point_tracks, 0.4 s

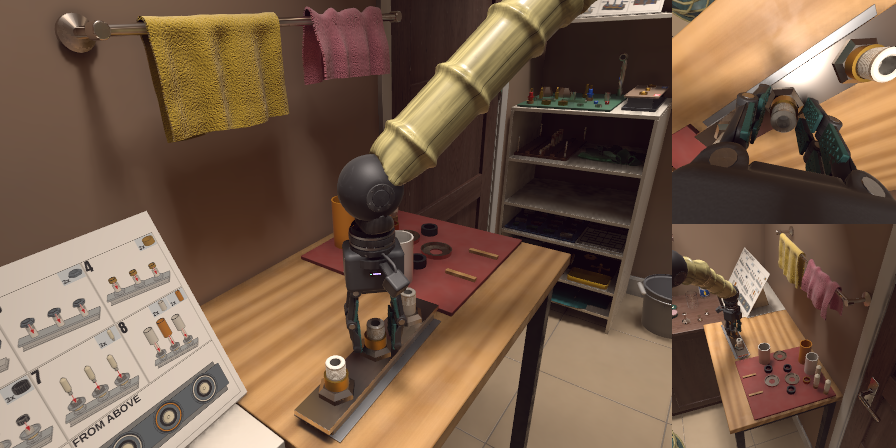R 59 163 665, 6 91 41, -100 8 -3, 45. Camera 1315, -6 -91 -41
0: (371.7, 261.1, 0.615)
1: (395.3, 328.1, 0.666)
2: (352.6, 332.0, 0.664)

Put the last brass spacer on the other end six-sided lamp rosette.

0: (371.9, 243.4, 0.608)
1: (395.6, 312.4, 0.659)
2: (352.4, 316.3, 0.657)
